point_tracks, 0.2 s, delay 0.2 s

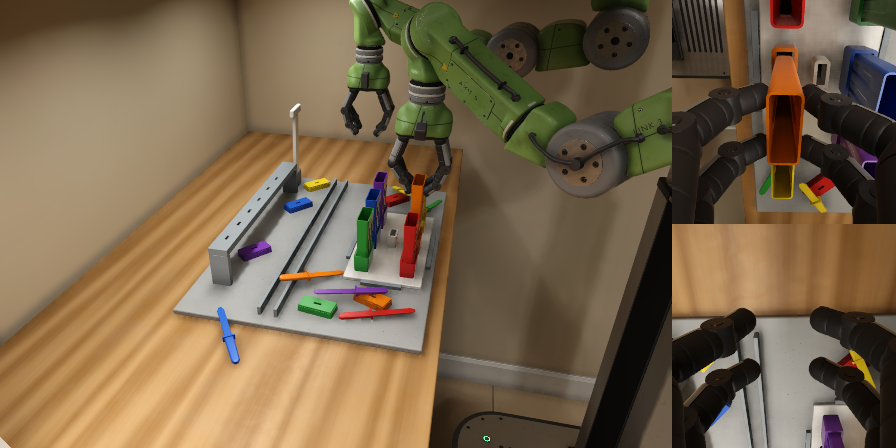R 73 -224 1234, 0 87 49, 97 11 -21, 32, tips 18 -24 147, 18 24 146, -18 24 147, -18 -24 147. L 147 -72 945, 0 87 49, -97 -12 22, 15, tips 18 15 146, 18 -15 146, -18 -15 147, -18 15 146. Base. Camera 549, 0 -87 -49
0: (367.9, 73.6, 1.176)
1: (355.5, 125.3, 1.240)
2: (377.7, 126.9, 1.229)
3: (0.018, -0.024, 0.147)
4: (0.018, 0.024, 0.146)
5: (-0.018, 0.024, 0.147)
6: (-0.018, -0.024, 0.147)
10: (423.7, 116.5, 0.886)
11: (408.4, 181.4, 0.948)
12: (428.0, 183.4, 0.941)
13: (0.018, 0.015, 0.146)
14: (0.018, -0.015, 0.146)
15: (-0.018, -0.015, 0.147)
16: (-0.018, 0.015, 0.146)
base: (0.000, 0.000, 0.000)

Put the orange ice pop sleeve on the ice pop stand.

0: (367.9, 73.6, 1.176)
1: (355.4, 125.2, 1.240)
2: (377.8, 126.9, 1.229)
4: (0.018, 0.024, 0.147)
10: (422.9, 131.4, 0.898)
11: (411.6, 194.7, 0.959)
12: (422.8, 196.0, 0.955)
13: (0.018, 0.000, 0.139)
14: (0.018, 0.009, 0.135)
15: (-0.018, 0.009, 0.136)
16: (-0.018, -0.007, 0.136)
